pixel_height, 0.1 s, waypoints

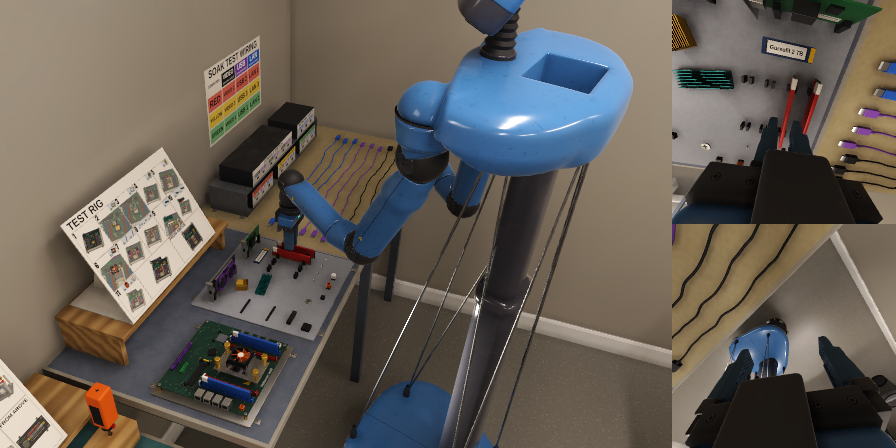R 324 1083 1772, 0 100 0, 77 0 64, 94. L -86 1106 1450, 0 100 0, 32 0 95, 20. Base. Camera 1178, 3 58 82, 100 -5 0

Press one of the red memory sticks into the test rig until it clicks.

R410187095 L290242072500502500500 B500500500
